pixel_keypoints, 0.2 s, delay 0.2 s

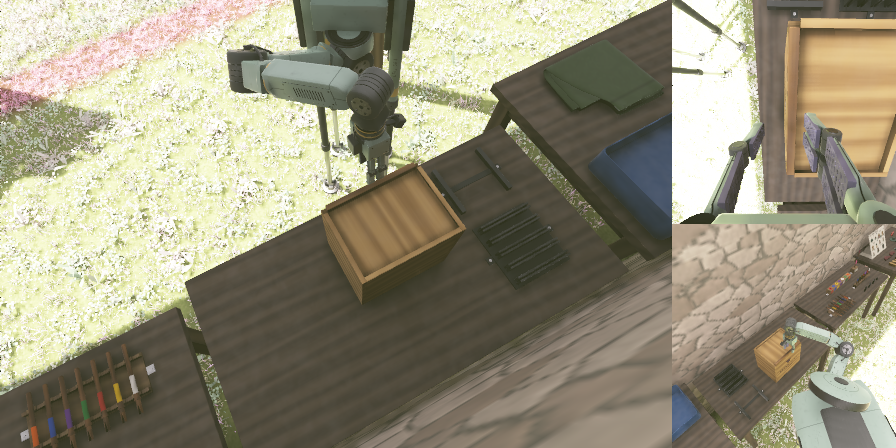R 80 -140 896, 7 40 91, 46 80 -38, 50. Base. Camera 1860, -6 -39 -92

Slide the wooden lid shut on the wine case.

R527344479520377482534409481 B500500500
